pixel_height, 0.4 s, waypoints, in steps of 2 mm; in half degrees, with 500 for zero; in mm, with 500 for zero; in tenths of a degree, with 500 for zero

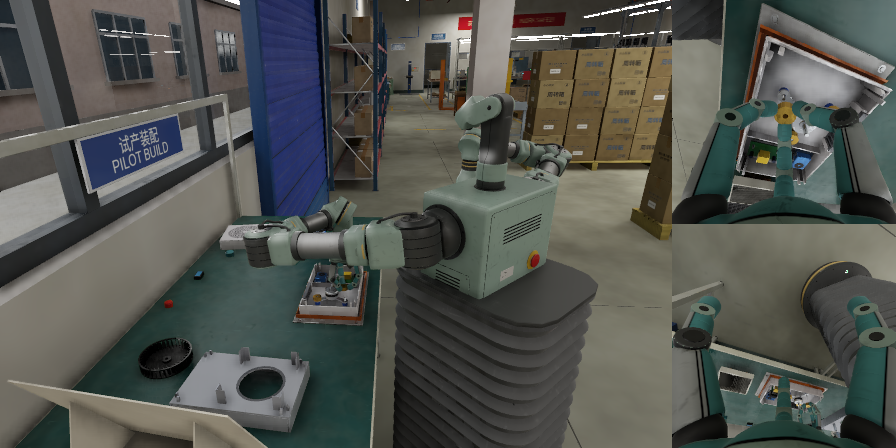R 438 502 1370, -1 100 0, -24 0 -97, 142, tips 0 -82 147, 71 41 146, -71 41 146. L 4 643 1130, 0 100 0, -73 0 -68, 20, tips 0 19 146, 15 -8 146, -15 -8 146. Base. Camera 1545, -1 36 93, 100 3 0

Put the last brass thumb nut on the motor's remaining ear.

R466210522t500500500i500500500m500500500 L343287445500500500485t500488495i491508495m511510493 B500500500
